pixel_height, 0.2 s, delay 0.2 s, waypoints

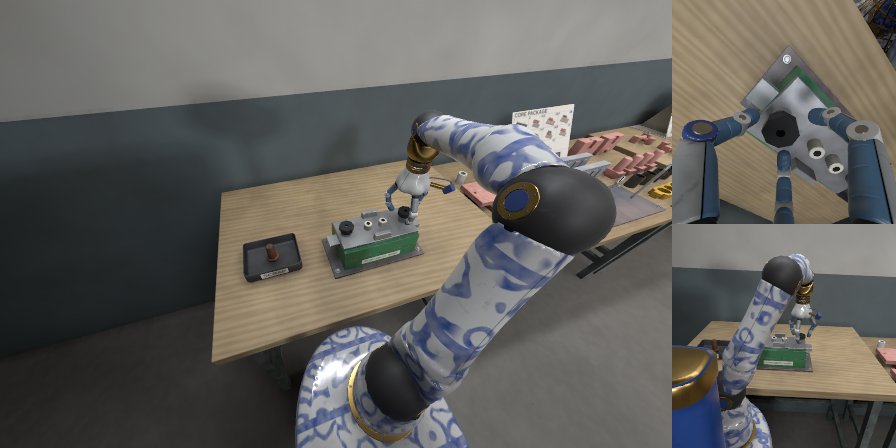R 209 459 503, 0 100 1, -86 1 -52, 63, tips 0 -40 147, 34 20 147, -34 20 147. Base. Head -18 46. Camera 604, 0 72 70, 100 0 0

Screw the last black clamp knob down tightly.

R402216151494500509501t500500500i500500500m500500500 B500500500 E502500
